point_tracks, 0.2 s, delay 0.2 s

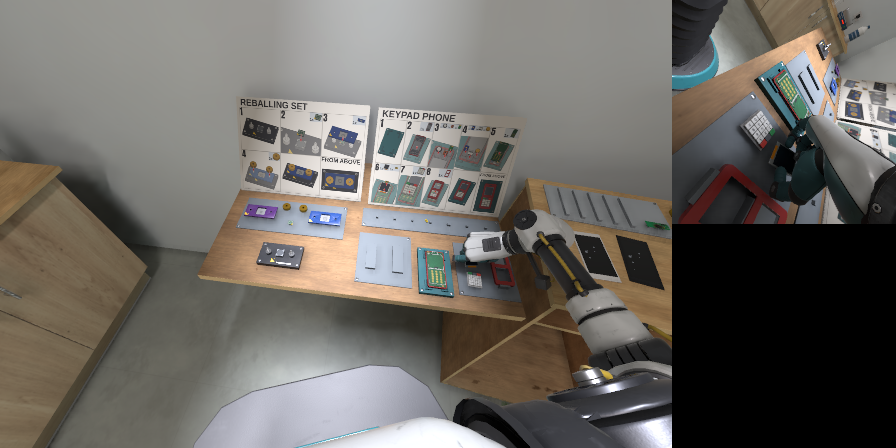R 382 104 808, 10 34 93, -99 1 11, 19, tips 17 23 107, 17 69 108, 6 44 67, -10 40 59, -21 40 54. Base. Camera 701, 0 -63 -78
0: (485.6, 248.6, 0.696)
1: (476.2, 259.5, 0.806)
2: (462.1, 259.4, 0.810)
3: (0.017, 0.023, 0.107)
4: (0.017, 0.069, 0.108)
5: (0.006, 0.044, 0.067)
6: (-0.010, 0.040, 0.059)
7: (-0.021, 0.040, 0.054)
base: (0.000, 0.000, 0.000)

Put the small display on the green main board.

0: (485.0, 243.1, 0.682)
1: (473.1, 256.4, 0.791)
2: (464.2, 256.3, 0.793)
3: (0.017, 0.026, 0.105)
4: (0.018, 0.065, 0.106)
5: (0.006, 0.044, 0.065)
6: (-0.010, 0.041, 0.059)
7: (-0.021, 0.041, 0.053)
